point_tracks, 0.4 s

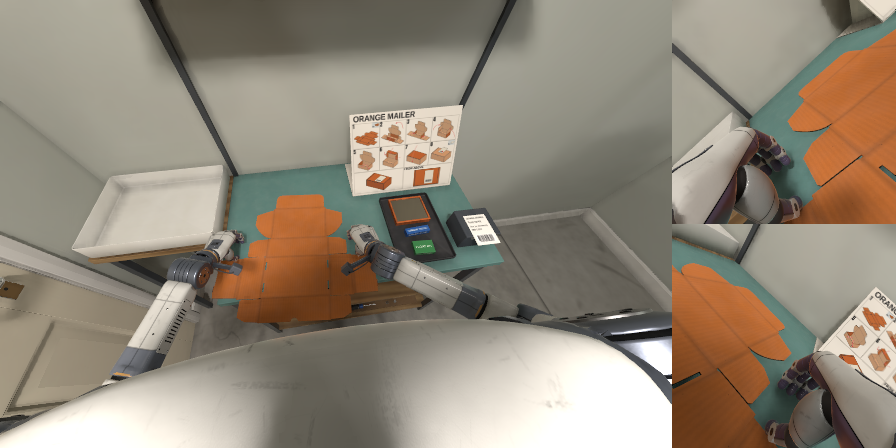R 65 71 781, -8 33 94, -34 -89 29, 40, tips 15 19 124, 21 74 126, 4 74 126, -12 75 122, -27 77 109. L -336 86 771, 2 32 95, -5 95 -32, 40, tips 15 -20 125, 21 -74 126, 4 -74 126, -12 -75 122, -27 -77 109. Base. Head -9 57. Camera 1567, 0 -54 -84
0: (360.2, 233.4, 0.668)
1: (356.9, 251.4, 0.772)
2: (350.6, 235.5, 0.789)
3: (0.015, 0.019, 0.124)
4: (0.021, 0.074, 0.126)
5: (0.004, 0.074, 0.126)
6: (-0.012, 0.075, 0.122)
7: (-0.027, 0.077, 0.109)
10: (219.6, 239.2, 0.657)
11: (235.5, 256.5, 0.761)
12: (238.9, 239.5, 0.780)
13: (0.015, -0.020, 0.125)
14: (0.021, -0.074, 0.126)
15: (0.004, -0.074, 0.126)
16: (-0.012, -0.075, 0.122)
17: (-0.027, -0.077, 0.109)
base: (0.000, 0.000, 0.000)
head: (-0.151, 1.001)

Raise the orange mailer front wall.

0: (360.1, 233.9, 0.669)
1: (357.2, 252.4, 0.773)
2: (350.3, 235.2, 0.791)
3: (0.015, 0.014, 0.125)
4: (0.021, 0.075, 0.126)
5: (0.004, 0.075, 0.126)
10: (213.8, 252.9, 0.635)
11: (230.8, 269.7, 0.739)
12: (234.7, 250.4, 0.759)
13: (0.015, -0.015, 0.125)
head: (-0.150, 1.000)
